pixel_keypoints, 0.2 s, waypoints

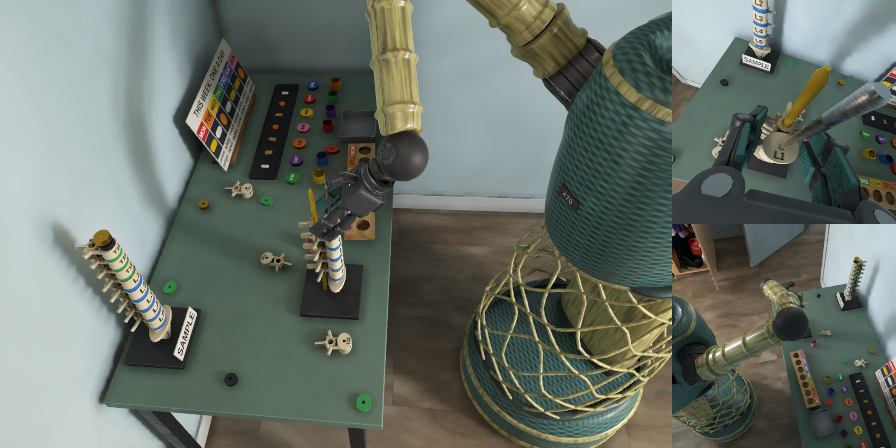R -20 -10 1030, -59 46 67, 9 -78 62, 53. Base. Camera 1063, -7 -64 -77

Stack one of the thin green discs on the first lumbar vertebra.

R529445498 B500500500
